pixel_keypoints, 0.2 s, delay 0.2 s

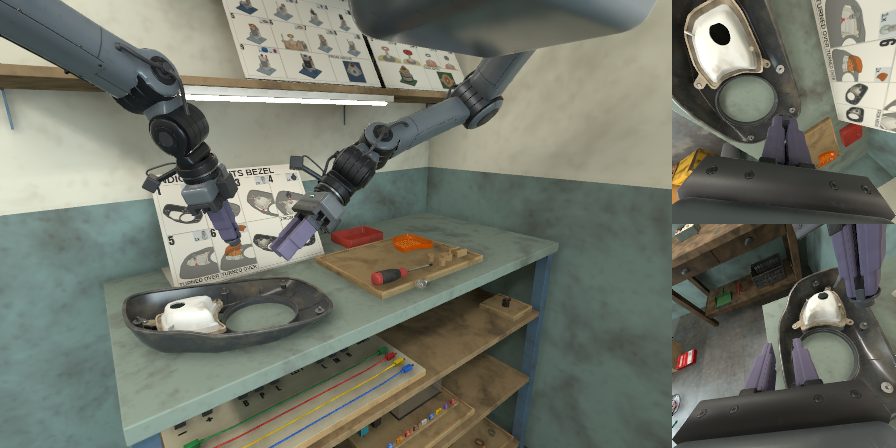R -95 44 615, -63 73 -27, -49 -10 87, 26. L -208 13 674, 20 79 59, 5 -61 79, 8. Base. Camera 1217, -2 -96 -26

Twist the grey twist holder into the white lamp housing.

R473525335423616404417588403 L333450480348542433346548437
